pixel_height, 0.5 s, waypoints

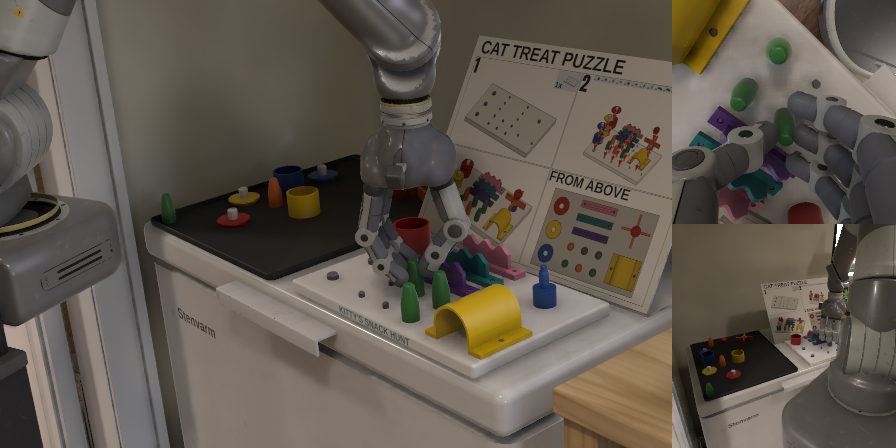R 47 524 1270, -2 100 0, -96 -2 28, 11, tips 0 -17 175, 30 12 177, 0 18 178, -30 13 177. Base. Camera 591, -3 35 94, 100 9 0

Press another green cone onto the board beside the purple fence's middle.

R416262063500500500489t500511496i500496498m500487495r500496498 B500500500
